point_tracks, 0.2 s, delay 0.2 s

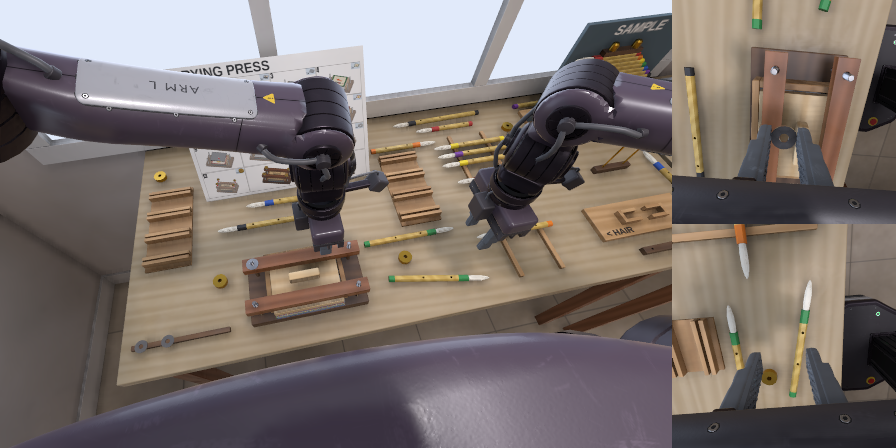R 263 15 602, 0 51 86, 21 84 -50, 40. L -22 31 594, 0 52 86, 20 84 -50, 23. Base. Head -12 59. Camera 1456, 0 -51 -86
0: (507.3, 192.3, 0.499)
1: (471.0, 217.3, 0.617)
2: (484.9, 245.2, 0.587)
10: (320.8, 202.6, 0.491)
11: (325.2, 250.6, 0.583)
12: (320.9, 230.1, 0.605)
base: (0.000, 0.000, 0.000)
head: (-0.202, 1.030)

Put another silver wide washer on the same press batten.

0: (507.5, 192.5, 0.499)
1: (471.2, 217.4, 0.617)
2: (485.1, 245.3, 0.587)
10: (351.5, 192.6, 0.511)
11: (349.9, 234.9, 0.610)
12: (347.5, 225.8, 0.620)
head: (-0.199, 1.027)
